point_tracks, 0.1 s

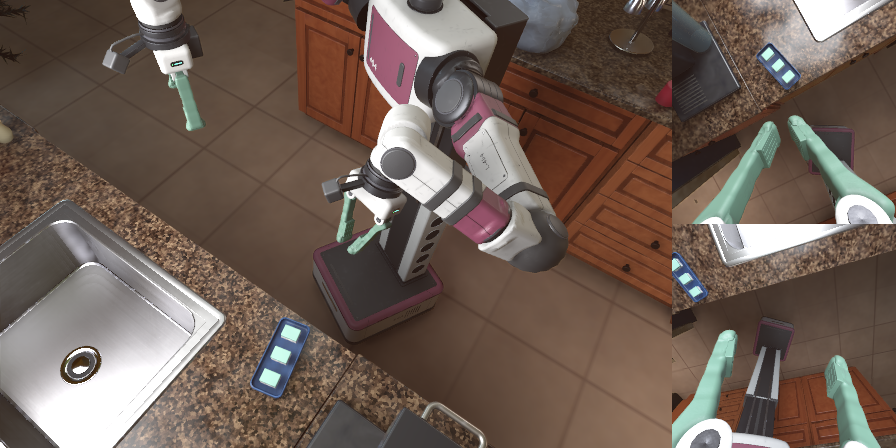R -255 -209 753, -4 55 83, -44 -76 48, 100. L 26 26 734, -33 71 63, -65 -65 40, 12. Camera 903, 4 -55 -83
0: (165.4, 36.2, 0.653)
1: (194.8, 123.0, 0.724)
2: (175.6, 78.8, 0.782)
10: (378.6, 183.1, 0.659)
11: (344.2, 232.2, 0.740)
12: (357.0, 245.1, 0.728)

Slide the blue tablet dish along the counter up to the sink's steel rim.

0: (166.3, 35.1, 0.654)
1: (195.6, 122.0, 0.724)
2: (176.4, 77.9, 0.782)
10: (364.9, 214.2, 0.678)
11: (335.7, 261.7, 0.756)
12: (344.1, 269.4, 0.749)
